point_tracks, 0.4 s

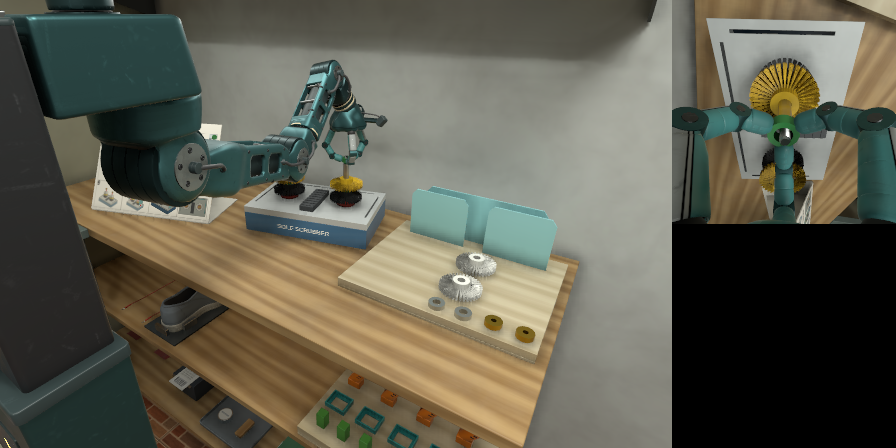R 31 -168 1132, 0 89 46, -74 31 -60, 22, tips 0 -20 135, 17 10 136, -17 10 136. Base. Camera 1366, 0 -89 -45
0: (346.7, 117.5, 1.077)
1: (351.8, 160.0, 1.144)
2: (340.6, 163.4, 1.119)
3: (0.000, -0.020, 0.135)
4: (0.017, 0.010, 0.136)
5: (-0.017, 0.010, 0.136)
base: (0.000, 0.000, 0.000)

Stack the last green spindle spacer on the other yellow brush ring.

0: (346.4, 132.4, 1.095)
1: (349.5, 174.0, 1.157)
2: (342.4, 176.3, 1.141)
3: (0.000, -0.014, 0.132)
4: (0.004, 0.007, 0.129)
5: (-0.004, 0.006, 0.128)
